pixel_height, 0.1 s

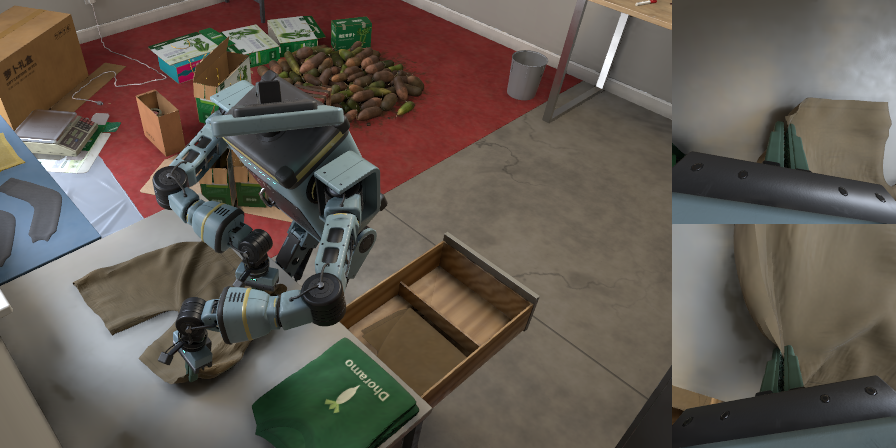R -196 1338 1126, -2 100 -8, -97 0 26, 3. L -340 1320 865, -14 98 -11, -64 -1 77, 4. Base. Camera 1558, 1 68 74, 100 -2 0

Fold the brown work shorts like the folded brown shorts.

R257295236500504500498 L188367262499501501496 B500500500
